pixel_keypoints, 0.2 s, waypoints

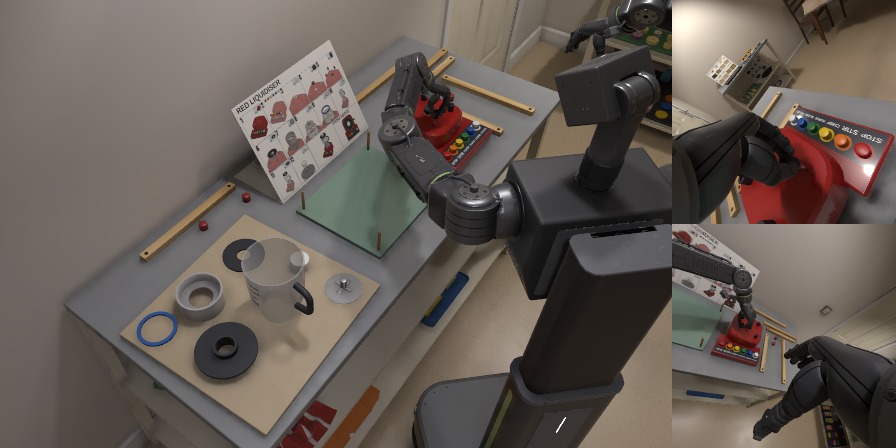R 567 -377 1361, 1 67 74, -47 -65 60, 81, tips 13 -10 103, 18 89 104, 3 90 105, -11 90 102, -24 88 86. L 289 -320 1709, 1 67 74, -86 39 -34, 9, tips 12 -28 104, 19 -49 105, 5 -52 105, -8 -36 47, -18 -35 43. Base. Camera 2051, -1 -67 -74

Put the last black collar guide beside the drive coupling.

R762179500761269500730237500t500500500i500500500r500500500 L604279500596334501601331499t501490496i500502499m500508496r499499500l500501501 B500500500
